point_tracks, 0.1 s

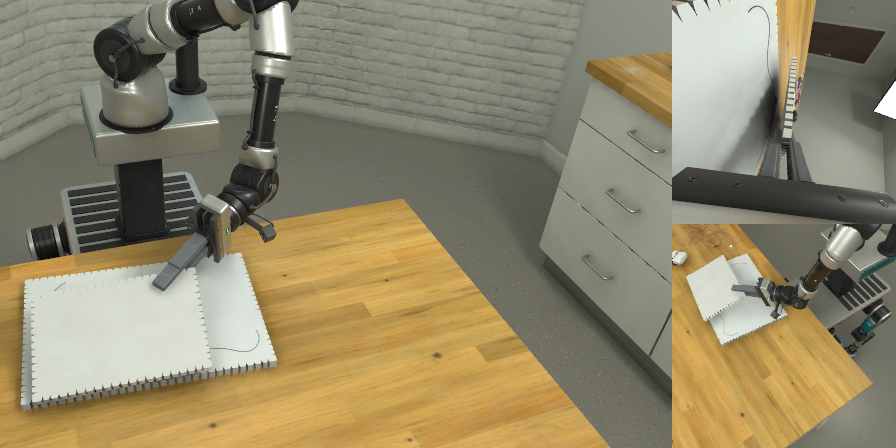R -291 103 1214, -50 67 -55, 7 -60 -79, 10. Camera 904, 9 -81 -59
0: (205.0, 236.0, 1.280)
1: (163.1, 289.0, 1.226)
2: (161.0, 279.5, 1.202)

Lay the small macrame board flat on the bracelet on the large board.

0: (204.6, 237.7, 1.282)
1: (162.5, 289.2, 1.223)
2: (161.1, 282.8, 1.207)
